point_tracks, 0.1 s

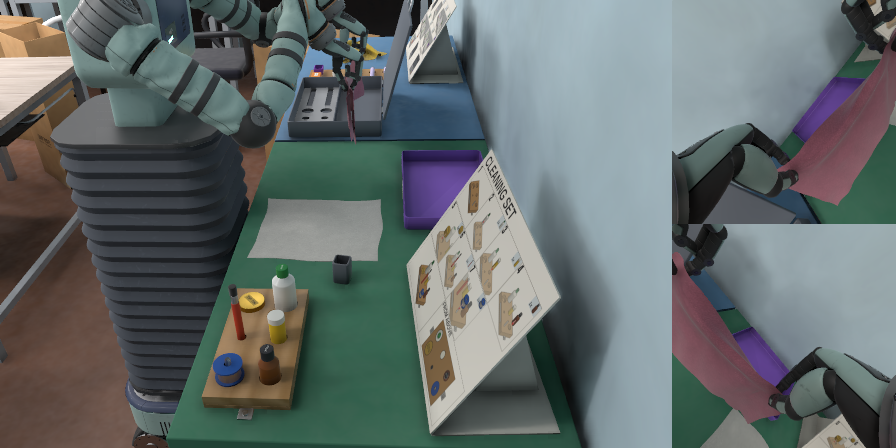R 30 -308 1352, 5 84 54, 100 -5 -1, 0, tips 13 32 104, 14 44 104, 6 38 53. L 47 -416 1516, 4 83 55, -98 -7 18, 0, tips 12 -32 103, 15 -45 104, 5 -38 53. Base. Camera 763, -4 -84 -54
0: (346.3, 31.6, 1.287)
1: (343.9, 85.9, 1.352)
2: (352.8, 85.5, 1.352)
3: (0.013, 0.032, 0.104)
4: (0.014, 0.044, 0.104)
5: (0.006, 0.038, 0.053)
10: (352.6, 8.6, 1.450)
11: (349.8, 57.6, 1.518)
12: (357.7, 57.8, 1.514)
13: (0.012, -0.032, 0.103)
14: (0.015, -0.045, 0.104)
15: (0.005, -0.038, 0.053)
base: (0.000, 0.000, 0.000)

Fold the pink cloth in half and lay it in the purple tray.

0: (350.0, 24.7, 1.271)
1: (347.4, 80.0, 1.336)
2: (356.4, 79.6, 1.336)
3: (0.014, 0.039, 0.102)
4: (0.015, 0.038, 0.102)
10: (355.2, 2.2, 1.435)
11: (352.5, 52.1, 1.502)
12: (360.4, 52.2, 1.498)
13: (0.014, -0.037, 0.101)
14: (0.015, -0.040, 0.102)
